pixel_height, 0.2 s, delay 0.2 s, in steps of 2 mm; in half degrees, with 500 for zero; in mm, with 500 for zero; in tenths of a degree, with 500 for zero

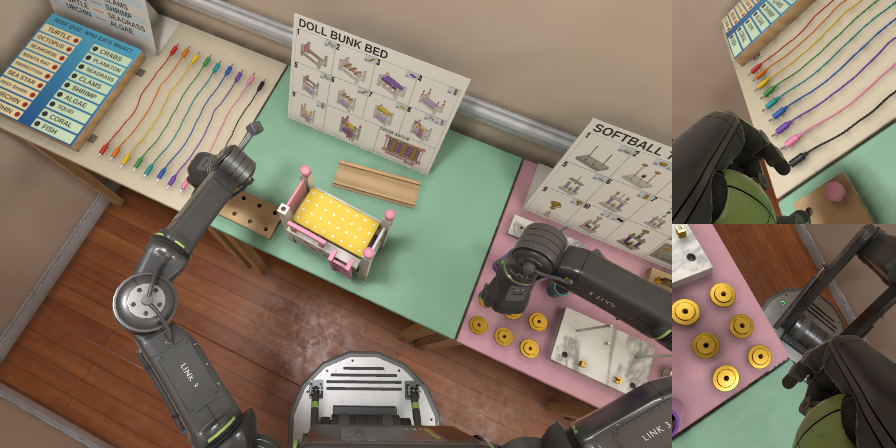R 326 876 158, 1 91 42, -2 42 -91, 40, tips 15 9 124, 15 85 126, 6 44 74, -10 40 66, -21 39 60. L -284 941 417, 0 100 -1, 89 -1 -46, 21, tips 15 -22 124, 16 -72 126, 7 -44 74, -10 -40 66, -21 -39 60. Base. Camera 1829, -1 95 31, 100 1 0

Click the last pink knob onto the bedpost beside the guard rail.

R499282477500500500499t500500500i500500500m500500500r500500499l500500500 L221185421500495501499t500500500i500500500m500500500r500500500l500500500 B500500500
